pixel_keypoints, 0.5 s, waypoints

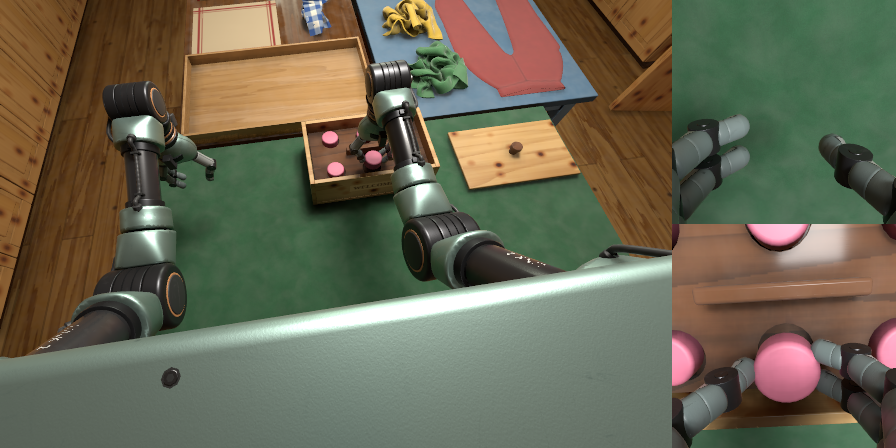R 93 -171 794, -1 38 92, 99 -14 6, 35, tips 0 -26 145, 12 25 147, -12 27 147. L -332 -108 736, -1 38 93, 99 -14 6, 46, tips 0 32 146, 12 -31 147, -12 -31 146. Base. Camera 769, 0 -41 -91

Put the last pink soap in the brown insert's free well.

R541356516527403514543401513t500506498i500495499m500494499 L334384500372427499347433500t500500500i500500500m500501500 B500500500
